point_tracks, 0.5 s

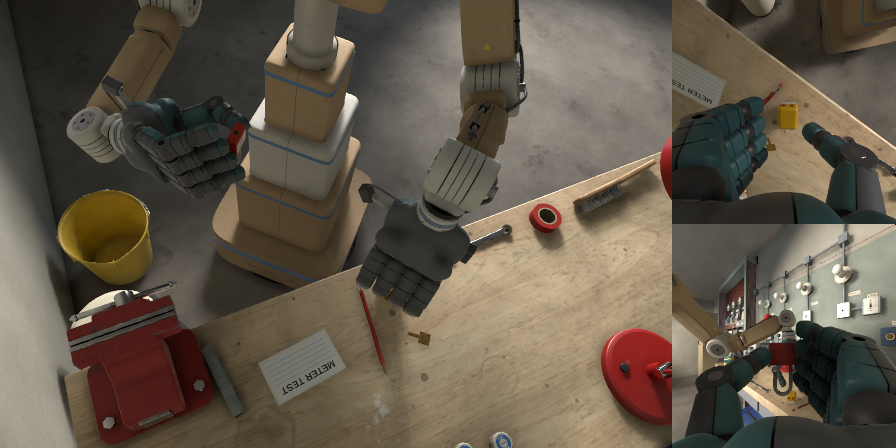R -165 -125 708, 91 10 -39, -31 81 -50, 33, tips 0 -32 179, 43 26 184, 14 27 184, -14 27 184, -43 26 184. L 108 85 803, -18 55 82, 48 -67 56, 54, tips 0 41 180, 43 -38 183, 14 -38 183, -14 -38 183, -43 -38 183. Camera 1707, 13 -50 -86
0: (162.8, 136.7, 0.755)
1: (232.0, 126.6, 0.721)
2: (217.1, 152.1, 0.695)
3: (0.000, -0.032, 0.179)
4: (0.043, 0.026, 0.184)
5: (0.014, 0.027, 0.184)
6: (-0.014, 0.027, 0.184)
7: (-0.043, 0.026, 0.184)
10: (421.6, 235.9, 0.705)
11: (407.2, 257.7, 0.824)
12: (389.3, 289.6, 0.783)
13: (0.000, 0.041, 0.180)
14: (0.043, -0.038, 0.183)
15: (0.014, -0.038, 0.183)
16: (-0.014, -0.038, 0.183)
17: (-0.043, -0.038, 0.183)

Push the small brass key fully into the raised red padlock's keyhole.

0: (162.7, 136.7, 0.755)
1: (230.0, 130.0, 0.717)
2: (219.2, 148.4, 0.698)
3: (0.000, -0.007, 0.170)
4: (0.043, 0.014, 0.180)
5: (0.014, 0.014, 0.180)
6: (-0.014, 0.014, 0.180)
7: (-0.043, 0.014, 0.180)
10: (417.6, 240.4, 0.720)
11: (404.1, 261.9, 0.838)
12: (387.3, 291.8, 0.799)
13: (0.000, 0.039, 0.180)
14: (0.043, -0.036, 0.183)
15: (0.014, -0.036, 0.183)
16: (-0.014, -0.036, 0.183)
17: (-0.043, -0.036, 0.183)
